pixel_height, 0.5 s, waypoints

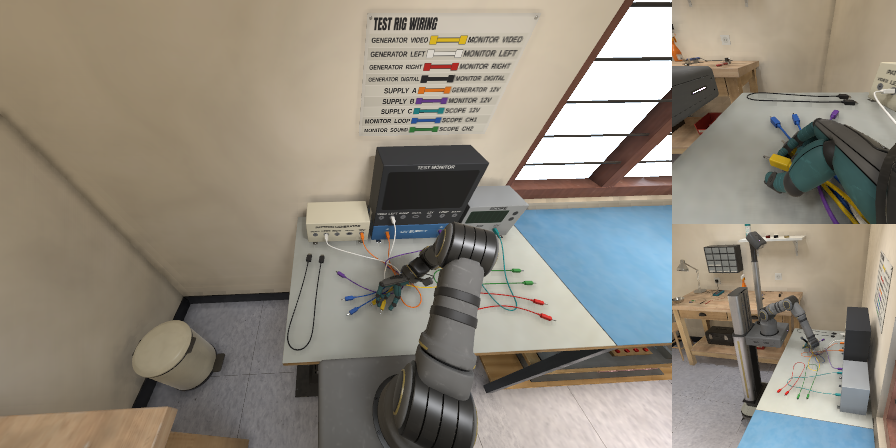R 160 705 330, -22 72 -66, -95 0 32, 13, tips 13 21 104, 13 58 105, 6 36 62. Base. Head -3 45. Camera 718, 0 71 71, 100 0 0

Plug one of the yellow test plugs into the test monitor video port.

R384303012500500500498t500502500i500498500m500500500 B500500500 E499500
